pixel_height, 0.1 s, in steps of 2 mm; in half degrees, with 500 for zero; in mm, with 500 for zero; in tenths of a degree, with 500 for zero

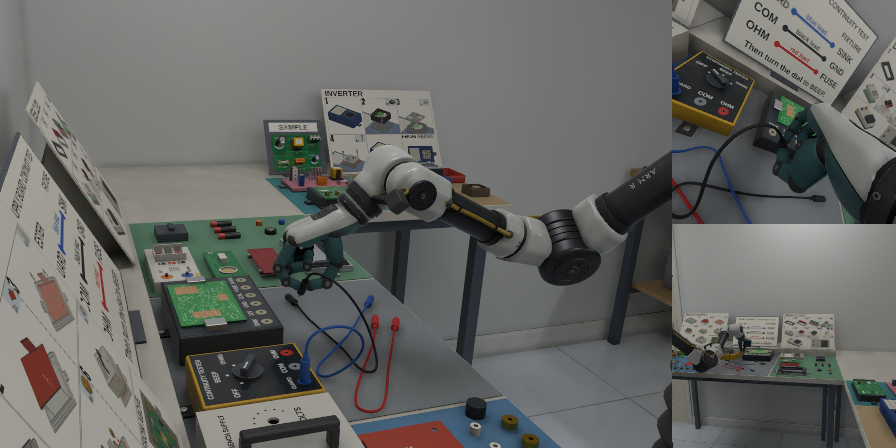R -29 389 922, -14 98 -10, -97 -16 -20, 2, tips 18 35 106, 19 58 108, 6 45 64, -10 43 56, -22 42 51. Base. Camera 1328, 2 29 96, 100 -6 0

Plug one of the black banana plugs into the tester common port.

R298304473468500489499t501503499i501495497m500499500r500500500l500500500 B500500500
